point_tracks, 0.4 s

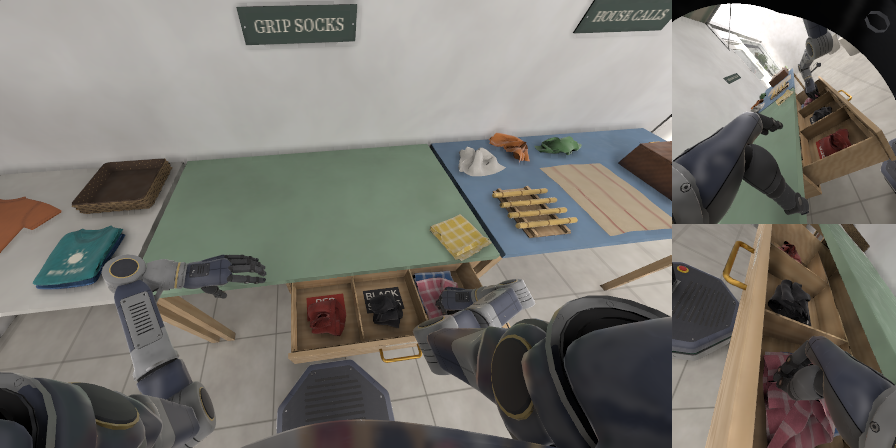R 383 310 782, 7 63 77, -95 -19 24, 0, tips 13 43 124, 22 47 125, 4 50 125, -12 46 122, -28 49 109. L -248 167 597, 41 47 78, -88 43 20, 96, tips 15 18 120, 21 -108 123, 4 -112 122, -12 -113 118, -28 -110 98. Base. Camera 1492, 0 -61 -79
0: (456.9, 299.0, 0.689)
1: (447.9, 312.5, 0.779)
2: (441.8, 310.9, 0.784)
3: (0.013, 0.043, 0.124)
4: (0.022, 0.047, 0.125)
5: (0.004, 0.050, 0.125)
6: (-0.012, 0.046, 0.122)
7: (-0.028, 0.049, 0.109)
10: (202.9, 272.0, 0.503)
11: (224.9, 293.7, 0.608)
12: (259.6, 277.4, 0.586)
13: (0.015, 0.018, 0.120)
14: (0.021, -0.108, 0.123)
15: (0.004, -0.112, 0.122)
16: (-0.012, -0.113, 0.118)
17: (-0.028, -0.110, 0.098)
base: (0.000, 0.000, 0.000)

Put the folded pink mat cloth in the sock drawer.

0: (457.7, 298.4, 0.687)
1: (448.7, 312.0, 0.777)
2: (442.5, 310.4, 0.782)
3: (0.019, 0.075, 0.107)
4: (0.018, 0.031, 0.116)
5: (0.005, 0.040, 0.120)
6: (-0.012, 0.047, 0.122)
7: (-0.027, 0.049, 0.109)
10: (203.0, 272.0, 0.503)
11: (225.0, 293.7, 0.608)
12: (259.7, 277.3, 0.586)
13: (0.015, 0.019, 0.119)
14: (0.021, -0.112, 0.120)
16: (-0.012, -0.113, 0.119)
